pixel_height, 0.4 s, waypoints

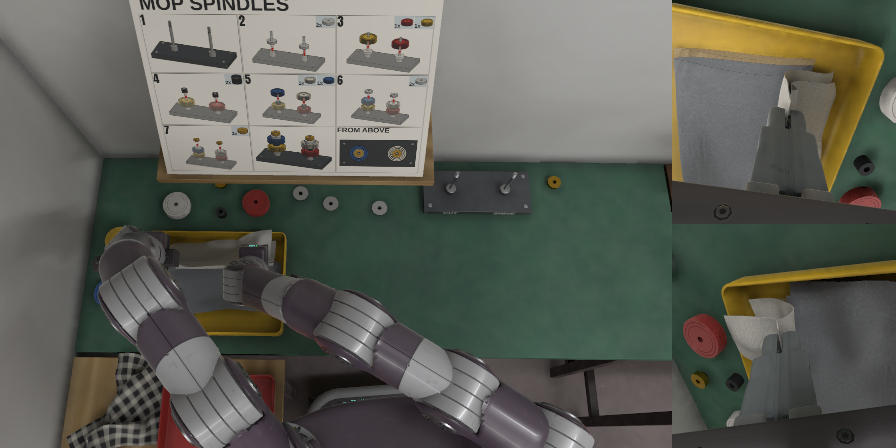R -160 1206 329, 1 91 41, -1 41 -91, 2. L -352 1206 327, 0 99 15, 1 -15 99, 2. Base. Camera 1287, 0 95 32, 100 1 0

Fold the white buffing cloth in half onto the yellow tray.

R260274067497500500502 L167274068497500500502 B500500500
